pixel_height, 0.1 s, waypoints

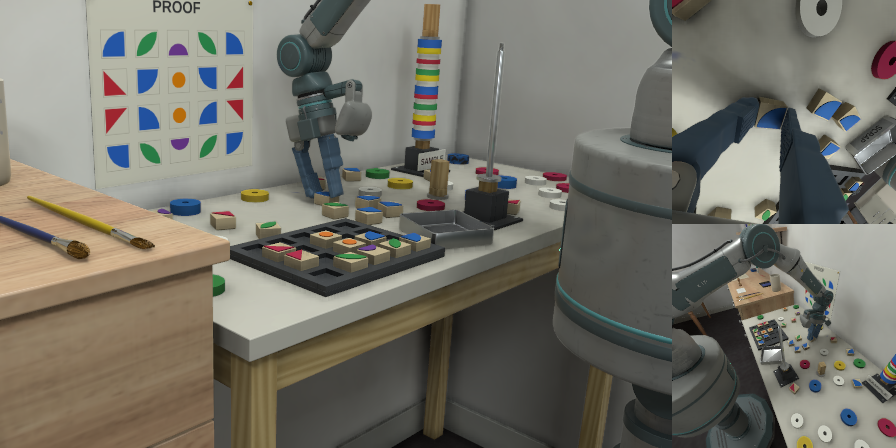R 7 319 1331, 24 96 -16, 80 -29 -53, 33. Base. Camera 348, 1 28 96, 100 -4 0

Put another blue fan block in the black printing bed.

R333189030500502500467 B500499500
